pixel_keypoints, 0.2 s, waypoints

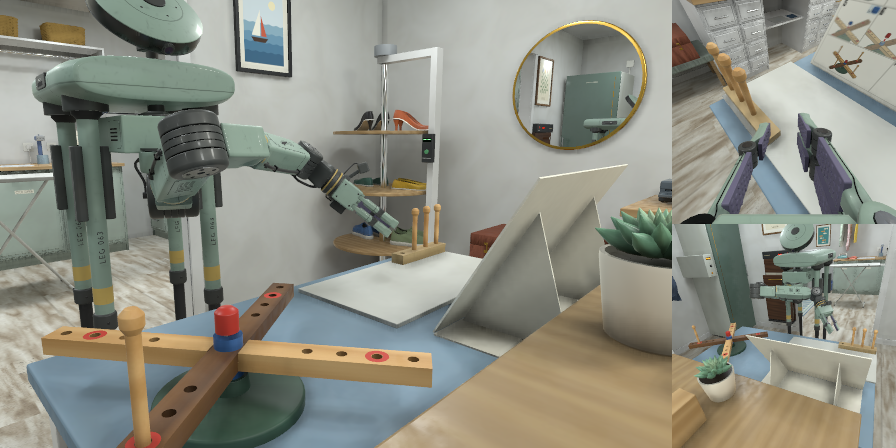R 118 -1 1081, 79 60 15, 5 18 -98, 34. Base. Camera 315, 0 -98 -19

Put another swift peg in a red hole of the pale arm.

R514457537548496544554502546 B500500500
